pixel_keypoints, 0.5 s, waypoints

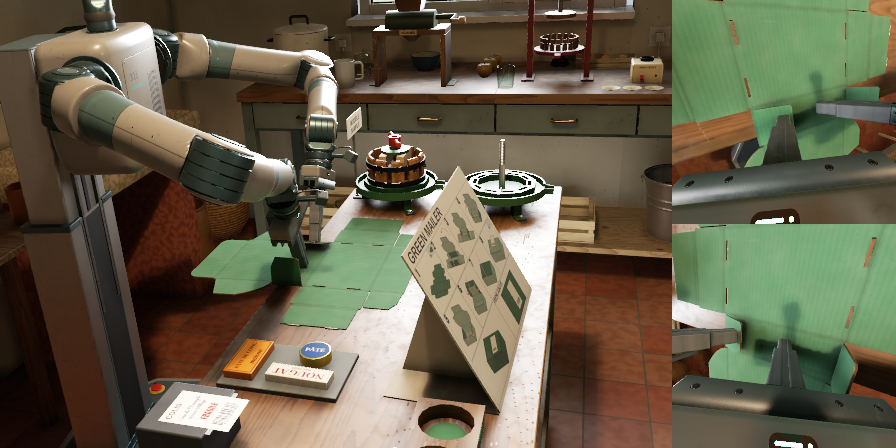R -78 87 1690, 17 71 69, -23 71 -67, 0. L -51 31 1771, -6 100 -1, -30 -3 -96, 0. Base. Camera 747, -7 -92 -39

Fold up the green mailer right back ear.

R468493485479544486477554486 L512429471510507480512505480 B500500500
